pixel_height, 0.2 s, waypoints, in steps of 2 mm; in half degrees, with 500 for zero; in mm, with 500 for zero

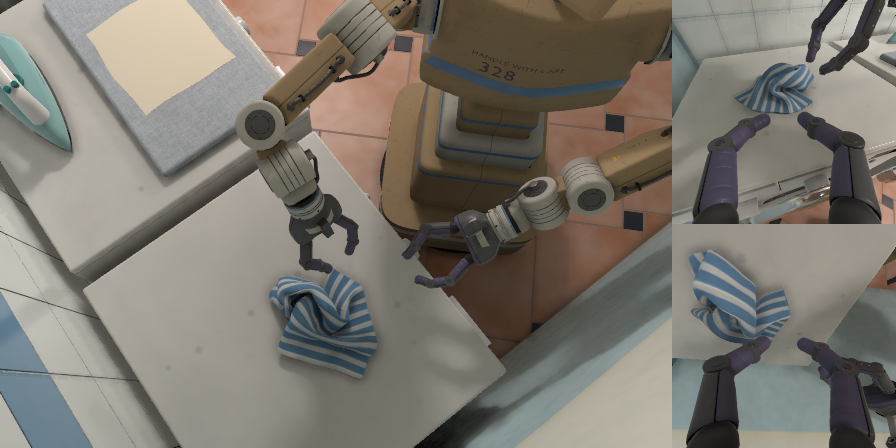R -14 1030 233, 30 88 -36, 76 0 65, 31, tips 0 -24 146, 0 23 147. L 124 1046 221, -85 38 -36, -39 0 92, 31, tips 0 24 146, 0 -24 146. Camera 1993, -2 96 27, 100 2 0

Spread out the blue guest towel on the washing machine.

R339269460499501501499t500500500i500500500 L416265474500500500501t500500500i500500500
